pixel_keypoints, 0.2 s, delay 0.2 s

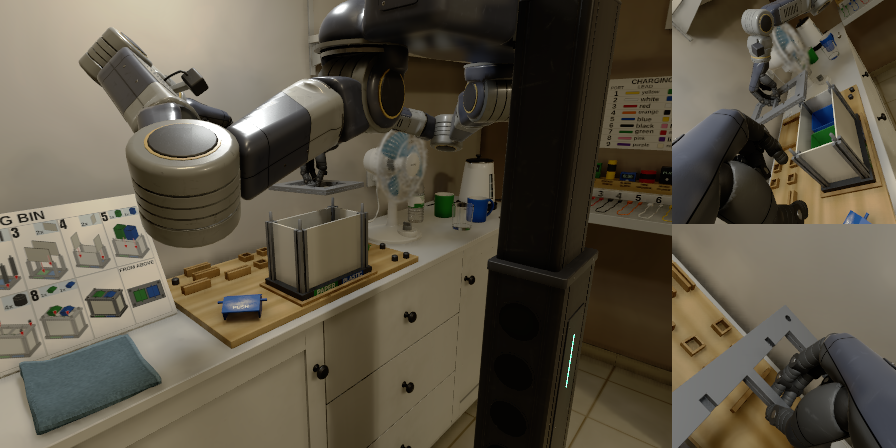R -60 -115 1152, 3 96 27, -86 -11 49, 4, tips 17 38 124, 22 58 125, 7 54 126, -13 51 122, -15 29 92. L -199 -104 730, 17 84 52, -43 54 -73, 25, tips 15 -19 124, 15 -74 125, 6 -43 74, -10 -40 66, -21 -39 59. Base. Camera 449, -2 -96 -27

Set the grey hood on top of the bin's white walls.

R476375476480441481476441474t502530485i498483493m498487493r500500500l500500500 L367314500382420503396406497t500500500i500500500m500500500r500500500l500500500 B500500500
